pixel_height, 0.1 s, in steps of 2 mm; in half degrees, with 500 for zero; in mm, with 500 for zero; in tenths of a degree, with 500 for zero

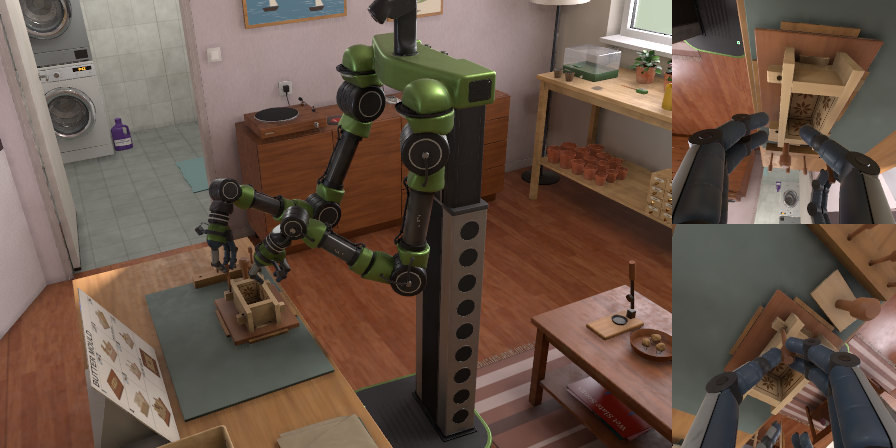R -386 990 1640, 4 100 5, 41 -7 91, 4, tips 0 -10 145, 12 10 146, -12 11 146. L -248 994 1570, -14 92 37, -92 2 -39, 33, tips 0 26 146, 12 -25 146, -12 -25 147. Base. Camera 1996, -2 47 88, 100 5 0

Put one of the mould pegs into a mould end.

R225267499500500500496t500507497i500496498m500492497 L268277501t500500500i500500500m500500500 B500500500
